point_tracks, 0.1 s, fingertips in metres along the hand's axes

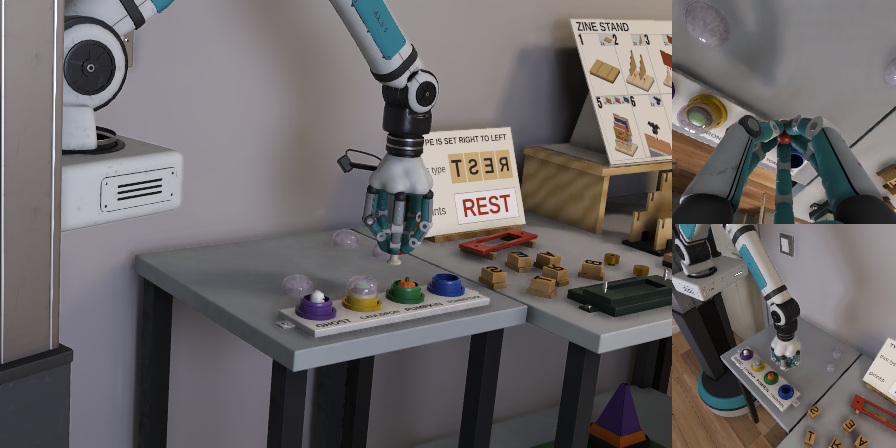R 96 31 1820, -8 96 26, 96 1 27, 16, tips 0 -15 146, 15 -5 147, 10 14 146, -10 14 146, -15 -5 146. Base. Camera 1427, 8 -96 -26
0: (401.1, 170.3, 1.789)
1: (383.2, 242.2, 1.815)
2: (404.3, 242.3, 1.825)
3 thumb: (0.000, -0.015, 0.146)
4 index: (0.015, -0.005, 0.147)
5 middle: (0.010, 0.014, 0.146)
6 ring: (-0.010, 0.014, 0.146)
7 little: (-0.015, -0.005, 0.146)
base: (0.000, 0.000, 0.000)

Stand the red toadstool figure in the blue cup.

0: (434.4, 174.5, 1.781)
1: (420.8, 246.7, 1.810)
2: (433.2, 246.6, 1.815)
3 thumb: (0.000, -0.002, 0.139)
4 index: (-0.004, 0.001, 0.135)
5 middle: (-0.001, -0.001, 0.136)
6 ring: (0.001, -0.001, 0.136)
7 little: (0.002, 0.000, 0.136)
